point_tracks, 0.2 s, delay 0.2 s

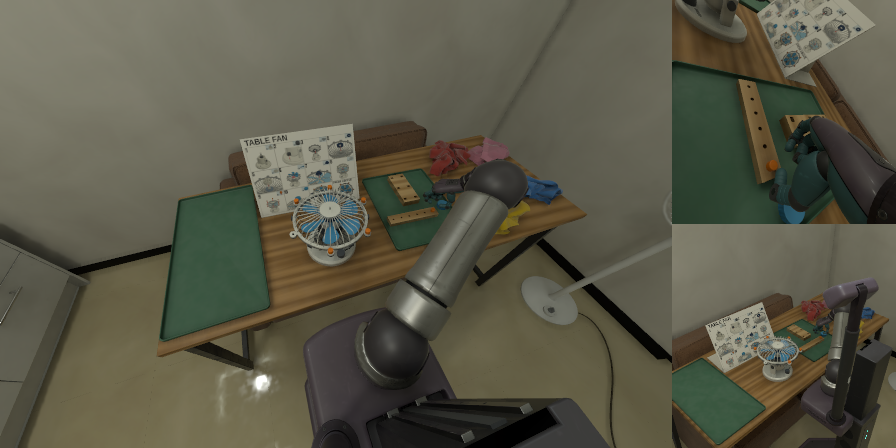R 391 -74 889, -4 60 80, -88 -39 25, 14, tips 17 26 106, 17 68 108, 7 43 74, -10 40 66, -22 39 60. Base. Camera 708, 0 -61 -79
0: (446.7, 181.7, 0.794)
1: (437.9, 206.0, 0.885)
2: (429.3, 202.8, 0.894)
3: (0.017, 0.026, 0.106)
4: (0.017, 0.068, 0.108)
5: (0.007, 0.043, 0.074)
6: (-0.010, 0.040, 0.066)
7: (-0.022, 0.039, 0.060)
base: (0.000, 0.000, 0.000)

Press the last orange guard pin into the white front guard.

0: (443.4, 188.1, 0.818)
1: (435.5, 211.1, 0.909)
2: (427.0, 207.9, 0.918)
3: (0.017, 0.025, 0.106)
5: (0.007, 0.043, 0.075)
7: (-0.021, 0.039, 0.060)
